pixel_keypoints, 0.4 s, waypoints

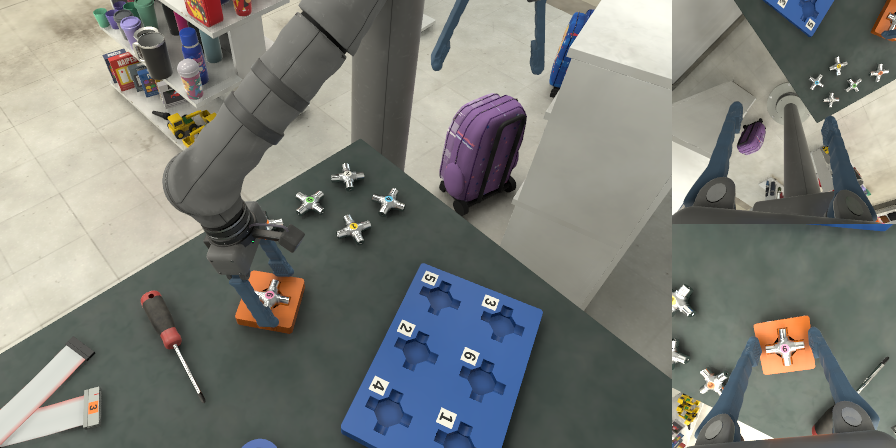R -96 107 822, 27 64 72, -20 77 -60, 76. L 214 -231 750, 1 62 78, -100 -6 6, 124. Camera 747, -2 -62 -78

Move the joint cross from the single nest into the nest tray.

R408532501445568498430638505 L669137500
